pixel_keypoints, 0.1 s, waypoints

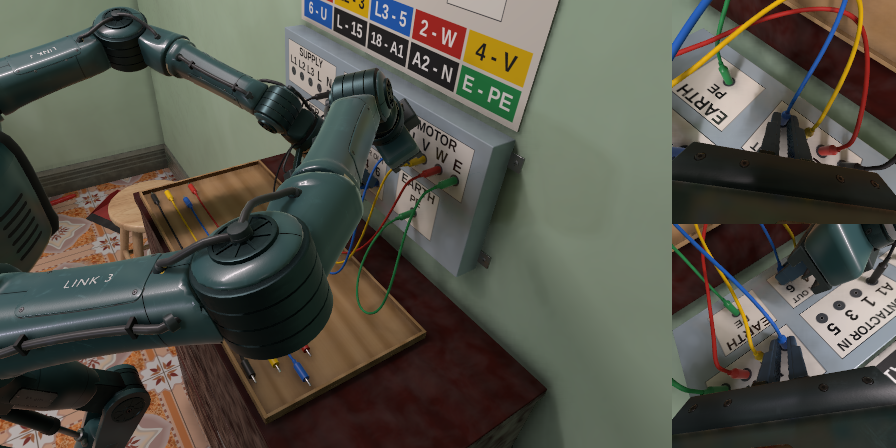R 104 -120 752, 35 13 93, -47 -83 30, 11. L 55 -80 868, 71 50 49, -50 -13 85, 11. Base. Camera 1465, 5 -79 -62

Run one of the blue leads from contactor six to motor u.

R544349499569399499558373501 L481376500523433502534434497 B500500500
